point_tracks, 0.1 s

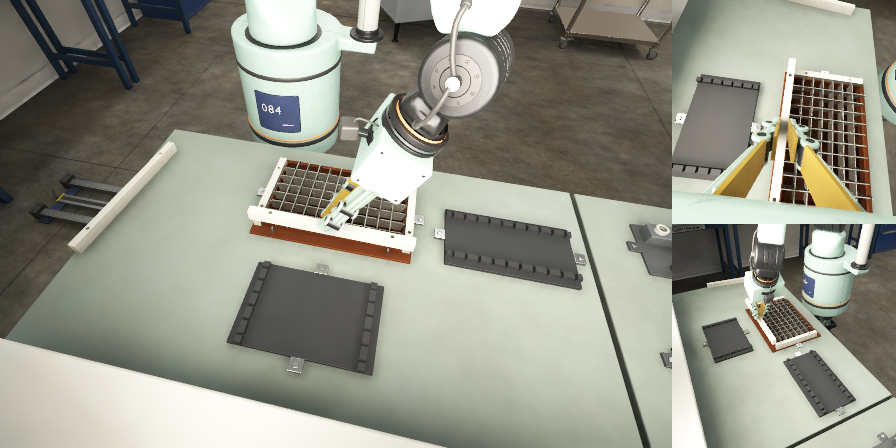R -8 -11 628, -44 46 77, 21 -78 59, 15. Camera 581, 3 -61 -79
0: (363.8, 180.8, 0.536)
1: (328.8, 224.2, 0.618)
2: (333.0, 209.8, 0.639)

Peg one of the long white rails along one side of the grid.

0: (363.4, 182.8, 0.540)
1: (330.1, 223.0, 0.626)
2: (332.4, 214.7, 0.638)
